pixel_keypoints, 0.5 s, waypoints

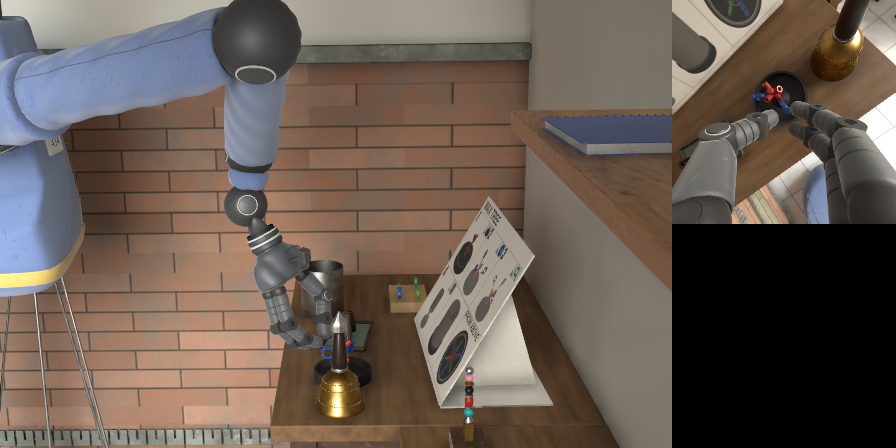R -36 198 1774, 47 88 10, -64 42 -64, 14, tips 0 -19 176, 15 18 178, -15 17 178. Base. Camera 721, -1 -97 -25

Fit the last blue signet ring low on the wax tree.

R475546528508623534493637542t500500500i500500500m500500500 B500500500
